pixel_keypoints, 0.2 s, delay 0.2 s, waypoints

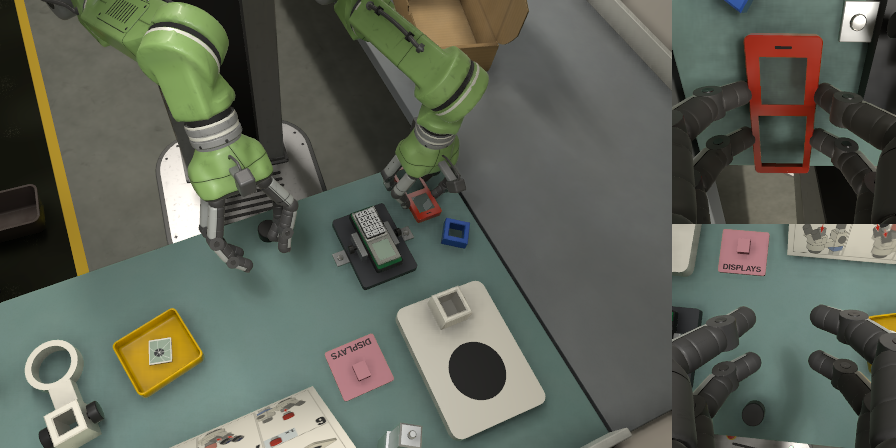R -98 29 686, 24 83 51, -86 42 -28, 36, tips 18 -26 147, 18 26 147, -18 26 147, -18 -26 147. L 135 -59 915, -5 48 88, -92 32 -23, 40, tips 18 27 146, 18 -29 146, -18 -29 146, -18 27 146. Base. Camera 792, 5 -48 -88

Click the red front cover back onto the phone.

R391408501442519500403546500t500500500i500500500m500499500r500500500 L593376487567448490590435487t500475490i500536485m500536485r500465486 B500500500
